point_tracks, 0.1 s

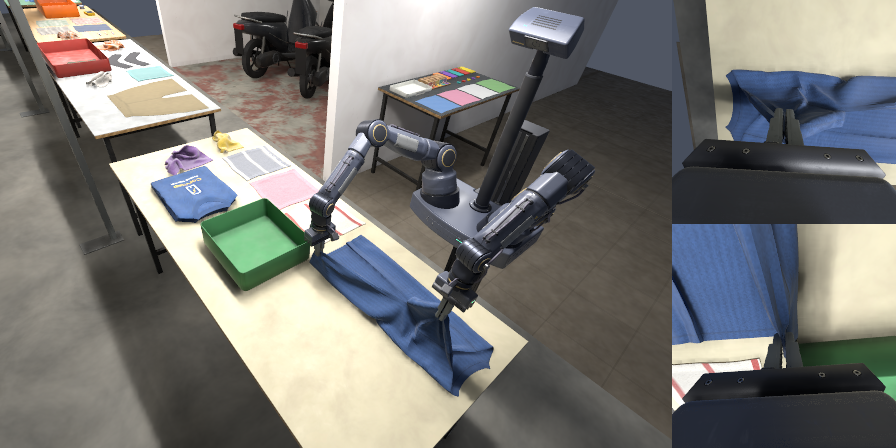R -65 105 1387, -8 76 64, -77 37 -53, 5. L 307 264 1070, -22 82 53, -64 -54 56, 4. Base. Camera 1045, 8 -76 -64
0: (319.5, 226.9, 1.310)
1: (320.5, 249.6, 1.394)
2: (315.3, 252.2, 1.381)
10: (456.9, 283.7, 1.006)
11: (437.2, 311.0, 1.076)
12: (443.7, 316.5, 1.063)
base: (0.000, 0.000, 0.000)

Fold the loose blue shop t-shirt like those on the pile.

0: (320.3, 227.0, 1.314)
1: (321.2, 249.7, 1.398)
2: (316.1, 252.3, 1.385)
10: (460.3, 283.9, 1.031)
11: (440.6, 311.5, 1.098)
12: (446.0, 316.0, 1.087)
